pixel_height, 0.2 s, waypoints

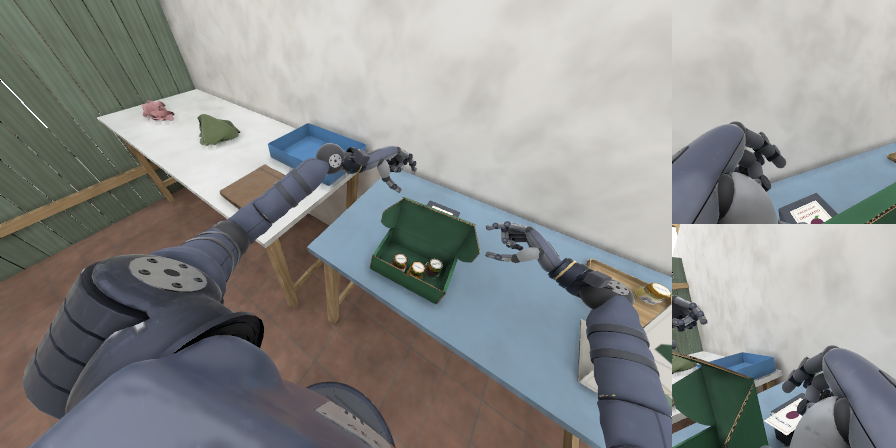R 418 477 368, -77 47 42, 18 -47 86, 38, tips 15 10 124, 15 83 126, 6 44 74, -10 41 66, -21 39 60. L 193 378 512, 71 69 -15, -60 48 -64, 38, tips 15 -10 125, 15 -83 125, 6 -44 74, -10 -40 66, -21 -39 59. Base. Head 35 48. Camera 675, 0 74 67, 100 0 0

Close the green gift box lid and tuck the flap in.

R491240197501499500500t500500500i500500500m500500500r500500500l500500500 L390187236480524487499t500500500i500499500m500500500r500499499l499500500 B500500500
